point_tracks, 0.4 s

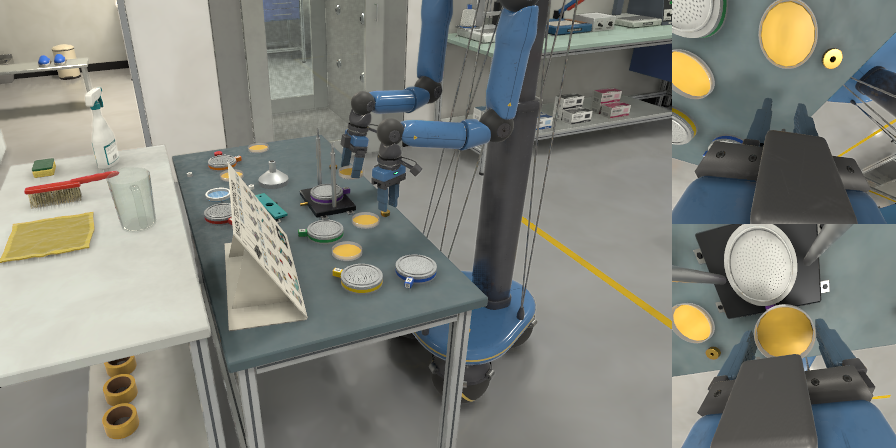R 48 -184 1835, -17 89 42, -34 -46 82, 85. L 153 -58 1622, 2 88 48, 73 -34 59, 34. Base. Camera 822, -2 -88 -48
0: (355.9, 133.4, 1.784)
1: (355.2, 173.9, 1.792)
2: (343.9, 162.1, 1.879)
10: (388.2, 165.7, 1.565)
11: (393.1, 200.5, 1.638)
12: (380.7, 206.3, 1.606)
base: (0.000, 0.000, 0.000)

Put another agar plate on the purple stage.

0: (338.7, 139.6, 1.752)
1: (338.0, 180.7, 1.759)
2: (327.4, 168.8, 1.845)
10: (388.1, 165.8, 1.565)
11: (392.9, 200.6, 1.638)
12: (380.6, 206.4, 1.607)
